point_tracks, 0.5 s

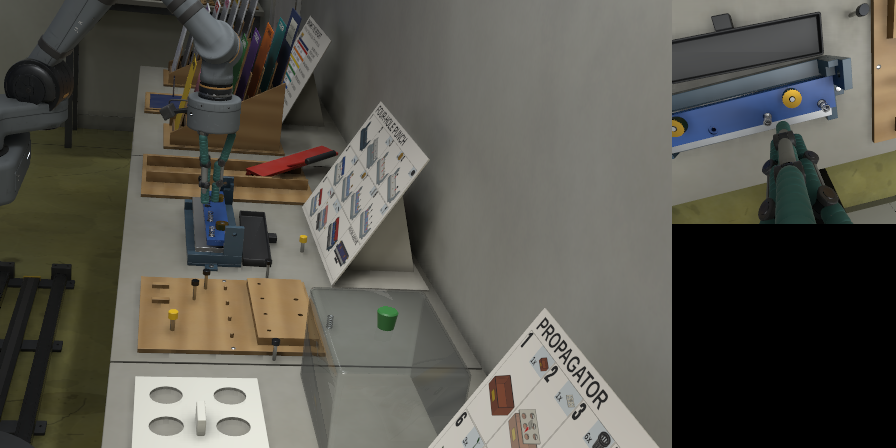R -251 -56 1878, -11 93 35, 63 34 -70, 10. Base. Camera 742, 12 -93 -35
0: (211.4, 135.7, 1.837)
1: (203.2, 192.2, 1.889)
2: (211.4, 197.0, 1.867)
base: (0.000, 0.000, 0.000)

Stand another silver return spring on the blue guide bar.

0: (212.7, 130.5, 1.931)
1: (205.3, 184.5, 1.983)
2: (212.3, 188.6, 1.964)
